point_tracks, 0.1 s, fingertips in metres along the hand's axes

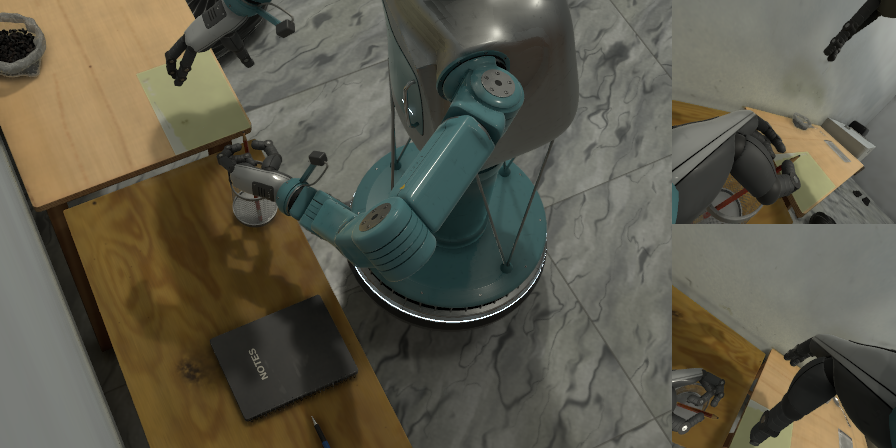R -199 -250 1810, -2 50 86, -96 24 -16, 96, tips 15 -12 123, 21 106 124, 4 106 125. L -157 -141 1951, -19 -69 70, 98 -16 11, 6, tips 18 -32 107, 18 -63 108, 6 -44 72. Camera 1757, 2 -50 -86
0: (206.3, 19.2, 1.707)
1: (246.9, 60.5, 1.820)
2: (176.9, 76.2, 1.801)
3 thumb: (0.015, -0.012, 0.123)
4 index: (0.021, 0.106, 0.124)
5 middle: (0.004, 0.106, 0.125)
10: (254.5, 188.1, 1.867)
11: (252.5, 141.0, 1.953)
12: (237.5, 143.3, 1.950)
13 thumb: (0.018, -0.032, 0.107)
14 index: (0.018, -0.063, 0.108)
15 middle: (0.006, -0.044, 0.072)

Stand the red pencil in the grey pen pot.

10: (255.1, 192.1, 1.859)
11: (258.7, 143.8, 1.945)
12: (232.6, 147.8, 1.940)
13 thumb: (0.016, -0.018, 0.107)
14 index: (0.016, -0.076, 0.108)
15 middle: (0.006, -0.043, 0.074)
